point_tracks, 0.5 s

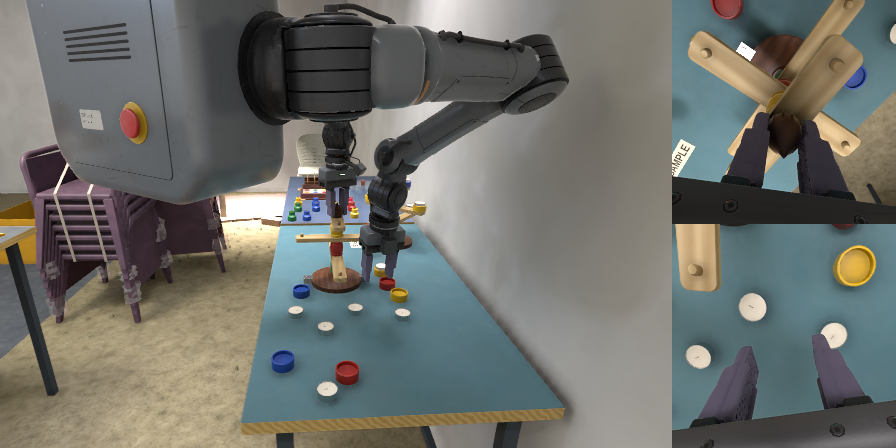R 100 118 929, -6 89 45, 95 -9 31, 50. L 3 -37 1080, -1 95 33, -87 15 -46, 28. Base. Camera 1336, 1 -95 -33
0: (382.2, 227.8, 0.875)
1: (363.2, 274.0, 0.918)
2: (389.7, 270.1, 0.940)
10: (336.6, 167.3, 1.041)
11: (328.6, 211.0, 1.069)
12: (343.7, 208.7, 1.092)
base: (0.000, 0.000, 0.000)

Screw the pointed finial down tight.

0: (382.1, 227.5, 0.875)
1: (363.1, 273.7, 0.918)
2: (389.6, 269.8, 0.940)
10: (336.6, 166.8, 1.041)
11: (325.2, 209.1, 1.082)
12: (347.2, 209.6, 1.079)
